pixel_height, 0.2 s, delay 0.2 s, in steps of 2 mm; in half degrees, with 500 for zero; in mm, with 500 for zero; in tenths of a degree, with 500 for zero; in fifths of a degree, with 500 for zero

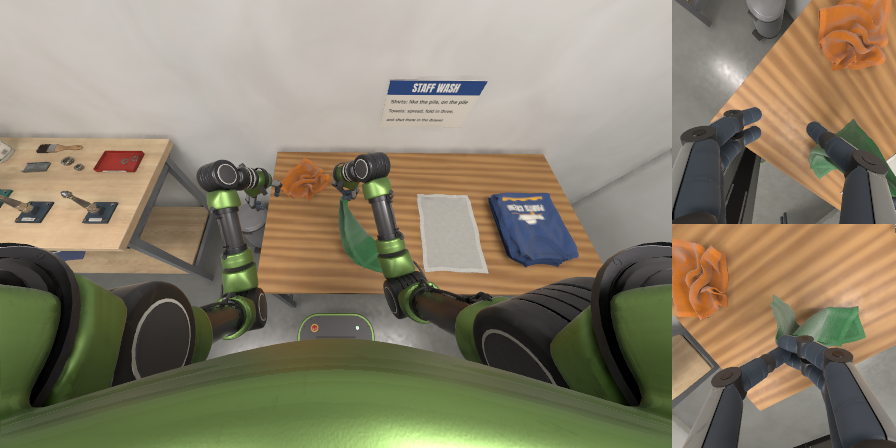R 36 676 464, 0 99 14, 87 6 -49, 0, tips 0 -2 140, 12 2 143, -12 7 146. L -234 661 429, 0 99 14, 79 -9 61, 49, tips 0 34 145, 12 -33 147, -12 -33 147. Base. Head 0 63. Camera 1803, 0 89 45, 100 0 0

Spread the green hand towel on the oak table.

R345193564500500500500t500513493i500489494m500484492 L268199572500500500501t500500500i500500500m500500500 B500500500
